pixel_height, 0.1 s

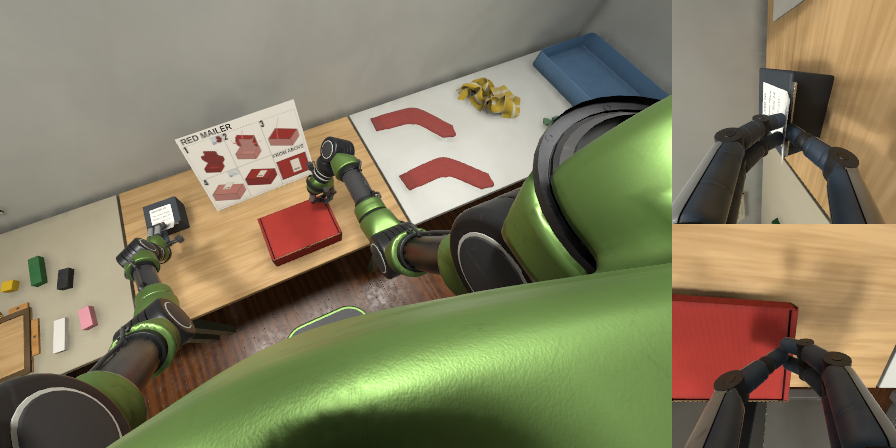R -43 890 466, 5 100 3, 84 -6 54, 0, tips 0 -4 145, 12 4 146, -12 5 146. L -608 933 367, -35 50 79, 20 86 -46, 0, tips 0 7 145, 12 -6 146, -12 -6 146. Base. Camera 1024, 0 92 39, 100 0 0

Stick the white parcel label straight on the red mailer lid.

R322198134t500502498i500498500m500499499 L161229099t500491496i500508497m500508497 B500500500
